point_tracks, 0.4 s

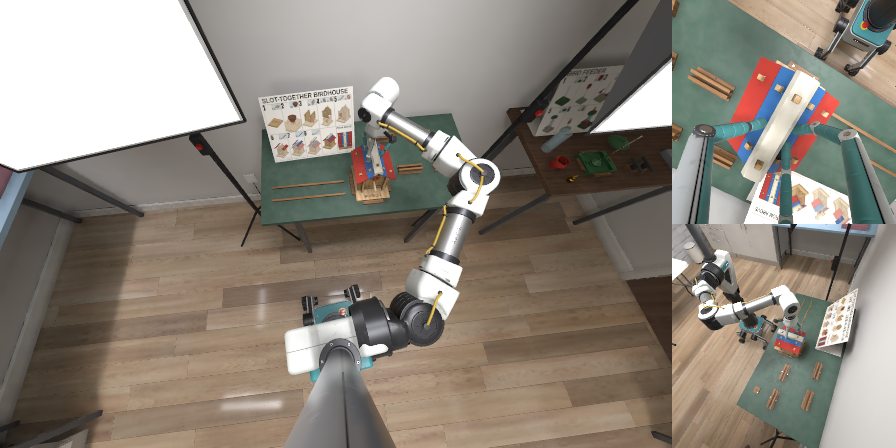R 153 -289 973, 3 36 93, -99 11 -1, 35, tips 0 -36 199, 15 11 197, -13 12 198. Base. Camera 998, 0 -36 -93
0: (374.8, 134.6, 0.861)
1: (377.5, 154.4, 0.973)
2: (364.6, 155.8, 0.972)
3: (0.000, -0.036, 0.199)
4: (0.015, 0.011, 0.197)
5: (-0.013, 0.012, 0.198)
base: (0.000, 0.000, 0.000)

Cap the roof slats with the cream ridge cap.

0: (374.8, 134.6, 0.861)
1: (380.2, 154.1, 0.973)
2: (361.9, 156.0, 0.972)
3: (0.000, -0.040, 0.199)
4: (0.029, 0.017, 0.198)
5: (-0.029, 0.018, 0.199)
